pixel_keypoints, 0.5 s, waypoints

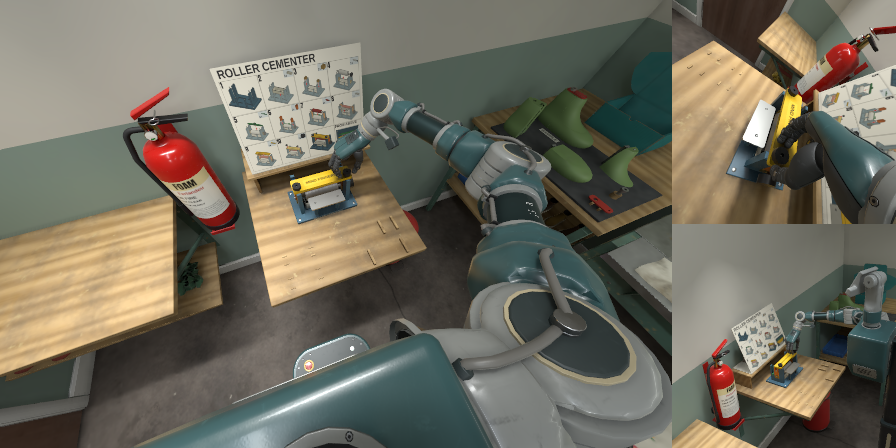R 35 -171 727, 0 50 87, -98 18 -11, 35, tips 15 22 125, 24 72 125, 6 72 126, -10 40 66, -21 39 60. Base. Head -19 59. Camera 688, 0 -51 -86

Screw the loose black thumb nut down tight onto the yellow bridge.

R512375502515419500504421503t500513500i500489501m500487500r500499500l500500500 B500500500
